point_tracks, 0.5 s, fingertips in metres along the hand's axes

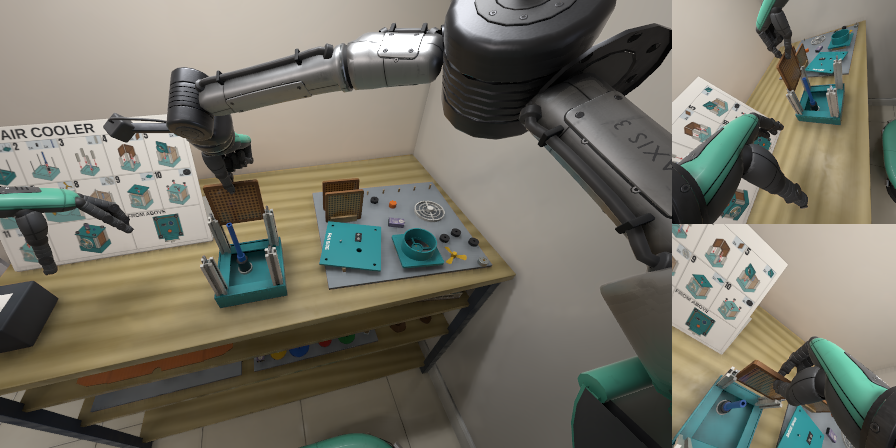R -209 -79 531, 1 69 72, -21 -70 68, 0, tips 17 38 124, 18 56 126, 6 45 63, -10 43 56, -22 41 51. L -429 38 462, 13 77 62, -59 56 -58, 96, tips 15 12 123, 21 -106 124, 4 -106 125, -13 -107 122, -28 -104 102. Base. Head -14 41. Camera 549, 1 -71 -70
0: (209.5, 126.0, 0.444)
1: (230.2, 186.4, 0.524)
2: (230.8, 180.4, 0.537)
3 thumb: (0.017, 0.038, 0.124)
4 index: (0.018, 0.056, 0.126)
5 middle: (0.006, 0.045, 0.063)
6 ring: (-0.010, 0.043, 0.056)
7 little: (-0.022, 0.041, 0.051)
10: (31.5, 185.4, 0.388)
11: (48.7, 266.5, 0.429)
12: (124.2, 225.8, 0.496)
13 thumb: (0.015, 0.012, 0.123)
14 index: (0.021, -0.106, 0.124)
15 middle: (0.004, -0.106, 0.125)
16 ring: (-0.013, -0.107, 0.122)
17 little: (-0.028, -0.104, 0.102)
base: (0.000, 0.000, 0.000)
head: (-0.237, 0.719)

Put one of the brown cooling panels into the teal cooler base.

0: (219.6, 156.4, 0.484)
1: (237.1, 208.0, 0.564)
2: (237.5, 201.7, 0.578)
3 thumb: (0.020, 0.052, 0.119)
4 index: (0.019, 0.041, 0.120)
5 middle: (0.006, 0.045, 0.062)
7 little: (-0.021, 0.041, 0.051)
10: (31.2, 185.2, 0.387)
11: (48.5, 266.3, 0.428)
12: (124.0, 225.7, 0.495)
head: (-0.235, 0.719)
